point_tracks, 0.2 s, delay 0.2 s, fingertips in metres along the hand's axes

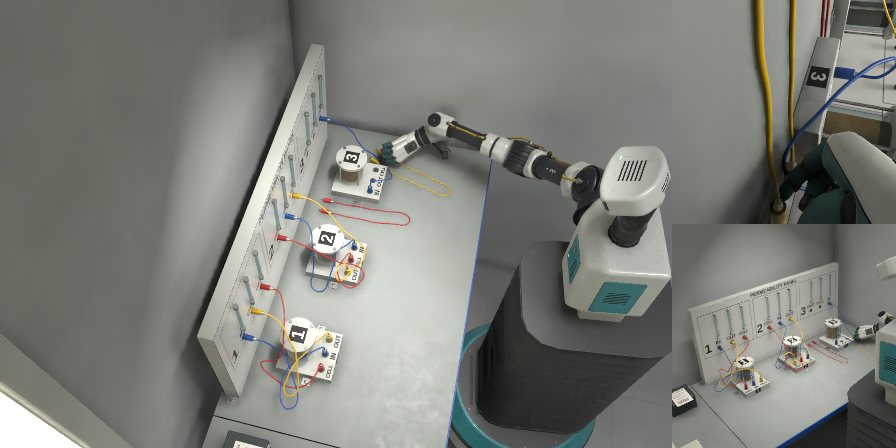R 165 -244 2221, -67 -8 74, -56 70 -44, 13, tips 14 27 125, 15 67 126, 7 43 74, -10 40 66, -21 39 59. Base. Camera 1762, -1 -53 -85
0: (409.4, 151.8, 2.132)
1: (385.5, 148.8, 2.228)
2: (380.4, 155.1, 2.213)
3 thumb: (0.014, 0.027, 0.125)
4 index: (0.015, 0.067, 0.126)
5 middle: (0.007, 0.043, 0.074)
6 ring: (-0.010, 0.040, 0.066)
7 little: (-0.021, 0.039, 0.059)
base: (0.000, 0.000, 0.000)

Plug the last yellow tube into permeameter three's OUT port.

0: (409.4, 152.1, 2.133)
1: (384.7, 150.3, 2.226)
2: (381.5, 154.3, 2.217)
3 thumb: (0.015, 0.036, 0.125)
4 index: (0.016, 0.057, 0.126)
5 middle: (0.006, 0.044, 0.073)
